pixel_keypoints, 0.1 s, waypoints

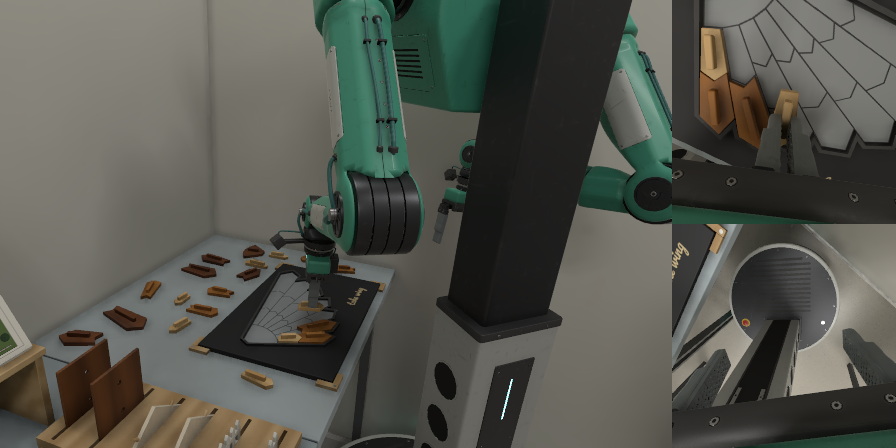R 296 35 1073, -20 94 26, 85 4 52, 110. L -52 171 969, -12 93 33, -8 -34 94, 7. Base. Camera 561, 7 -94 -34

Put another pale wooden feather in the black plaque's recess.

R631450501 L466555452459627448462635455 B500500500
